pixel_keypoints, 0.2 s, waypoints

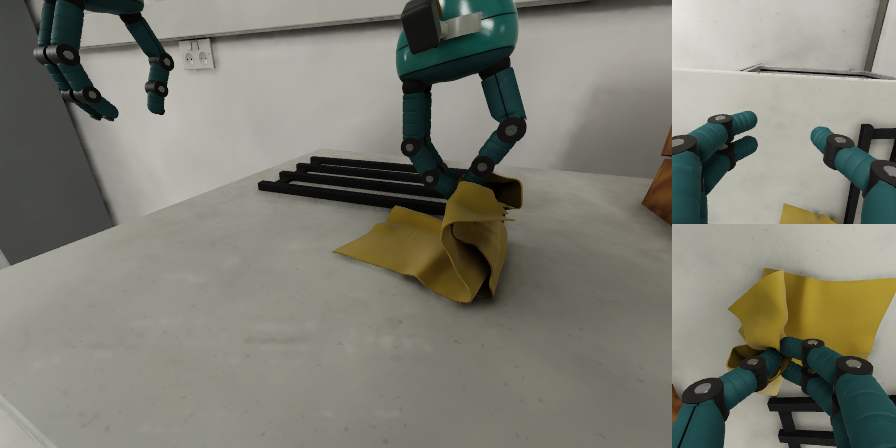R 115 -42 261, 19 93 32, -83 -2 55, 0, tips 0 -11 145, 12 4 147, -12 4 146. L -240 -141 322, 0 89 45, 42 -41 81, 44, tips 0 31 146, 12 -30 147, -12 -30 146. Base. Head 25 26. Camera 161, 0 -90 -44

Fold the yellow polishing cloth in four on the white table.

R589238554620441525598445526t500508497i500495498m500495498 L251128504317316496265320508t500500500i500500500m500500500 B500500500 E500500
